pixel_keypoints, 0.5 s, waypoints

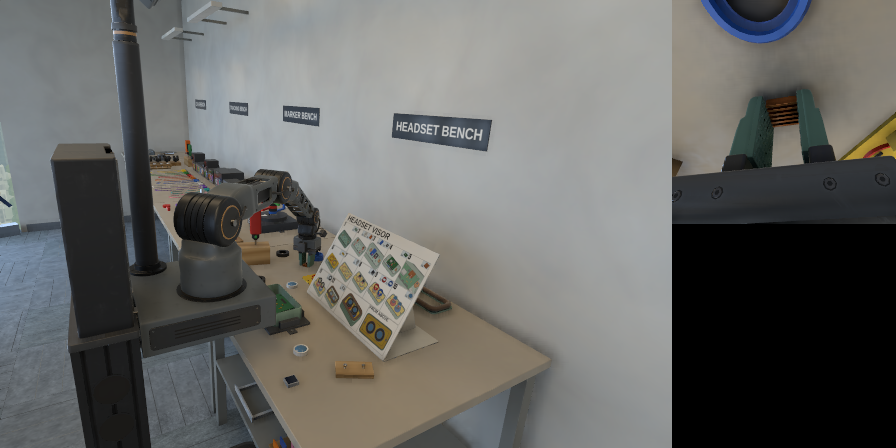R -114 149 1541, -5 96 29, 91 16 -39, 24. Base. Camera 610, 5 -96 -29

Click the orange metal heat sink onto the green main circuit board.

R471506496468548494472551500 B500500500
